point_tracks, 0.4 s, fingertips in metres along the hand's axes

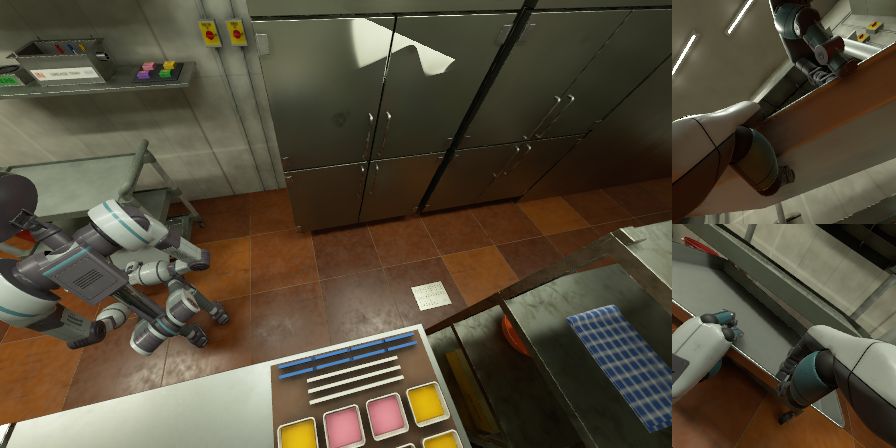R -1386 337 1599, -13 40 91, -42 -85 31, 0, tips 21 47 152, 30 69 155, 6 68 154. L -1545 332 1620, -42 -69 59, 0 65 76, 0, tips 20 -31 152, 29 -47 148, 6 -50 149. Base. Camera 1941, 3 -57 -82
0: (129.1, 266.6, 1.490)
1: (141.1, 271.6, 1.596)
2: (140.7, 268.9, 1.602)
3 thumb: (0.021, 0.047, 0.152)
4 index: (0.030, 0.069, 0.155)
5 middle: (0.006, 0.068, 0.154)
10: (118.8, 282.9, 1.549)
11: (122.4, 269.6, 1.628)
12: (120.4, 268.2, 1.612)
13 thumb: (0.020, -0.031, 0.152)
14 index: (0.029, -0.047, 0.148)
15 middle: (0.006, -0.050, 0.149)
base: (0.000, 0.000, 0.000)

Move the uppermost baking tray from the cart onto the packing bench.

0: (129.1, 266.4, 1.490)
1: (141.1, 271.3, 1.596)
2: (140.7, 268.8, 1.602)
3 thumb: (0.026, 0.085, 0.134)
4 index: (0.028, 0.039, 0.139)
5 middle: (0.007, 0.054, 0.147)
10: (119.0, 283.2, 1.549)
11: (122.2, 269.5, 1.625)
12: (120.2, 268.2, 1.609)
13 thumb: (0.028, -0.073, 0.135)
14 index: (0.028, -0.033, 0.139)
15 middle: (0.008, -0.048, 0.148)
base: (-0.029, -0.024, 0.125)
